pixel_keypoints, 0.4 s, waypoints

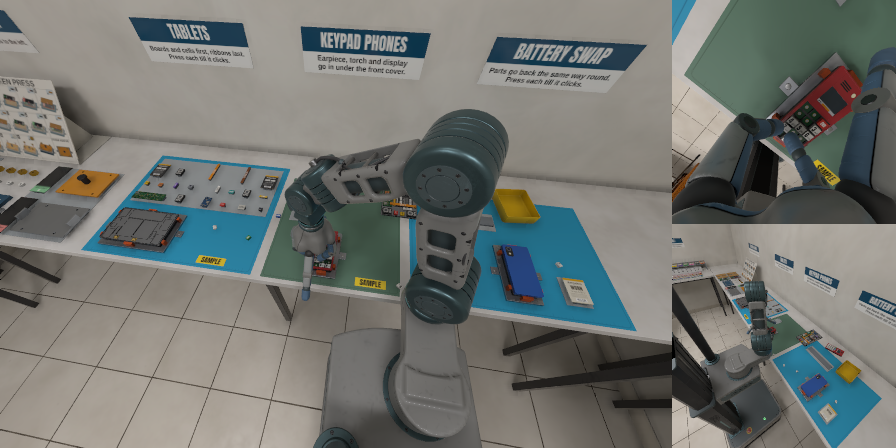R -58 91 718, 0 59 81, 99 12 -8, 7, tips 0 -13 157, 124 0 138, 0 13 158, -124 0 138. Base. Camera 693, 0 -59 -81

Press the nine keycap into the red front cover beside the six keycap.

R538513465526547472539551468t500497500i500500500m500504500r499500500
